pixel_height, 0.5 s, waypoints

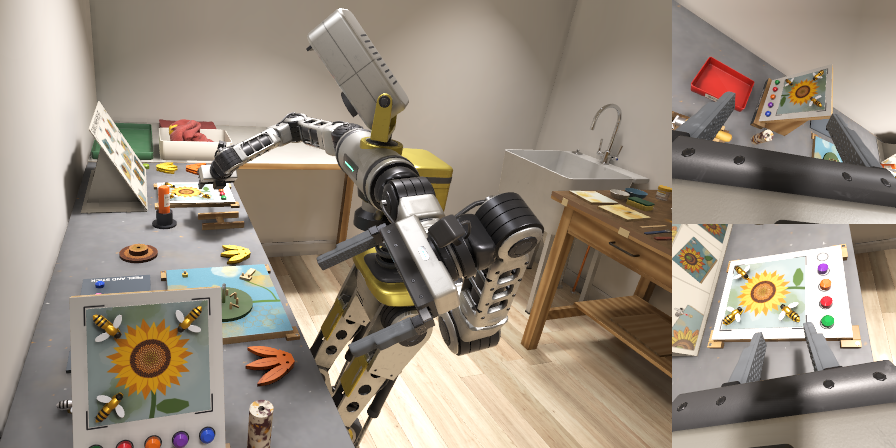R -353 569 1539, -41 63 66, 86 2 51, 46. L 45 308 494, -85 51 -12, -36 -41 84, 110. Base. Camera 660, 5 39 92, 99 -12 0

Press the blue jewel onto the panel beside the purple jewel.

R185206088502440502500 L343300351 B500500500
